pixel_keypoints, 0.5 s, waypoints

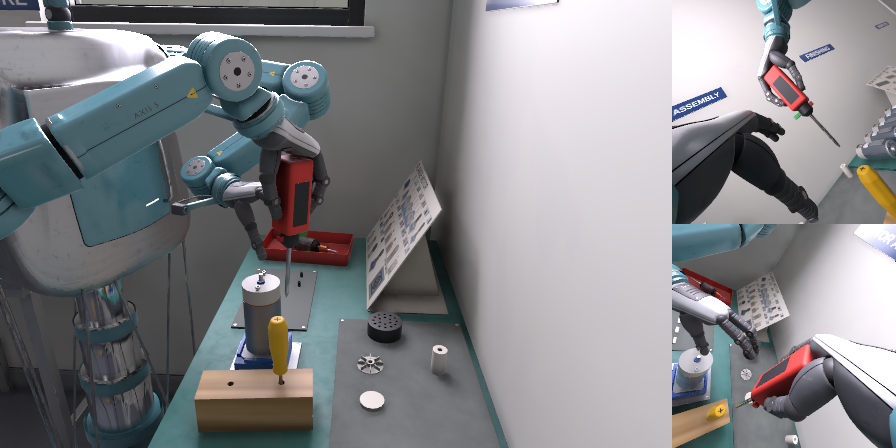R -62 -26 683, -2 92 38, 74 -24 63, 36, tips 15 20 124, 24 71 125, 7 71 125. L -97 23 816, 54 82 -17, -60 52 61, 96, tips 15 12 123, 24 -106 124, 7 -106 126. Base. Camera 619, 1 -93 -38

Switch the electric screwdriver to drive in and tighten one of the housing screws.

R454345501444475507467466494t503532490i499488497m499486495 L411436515439539485458470477t500500500i500500501m500500500 B500500500
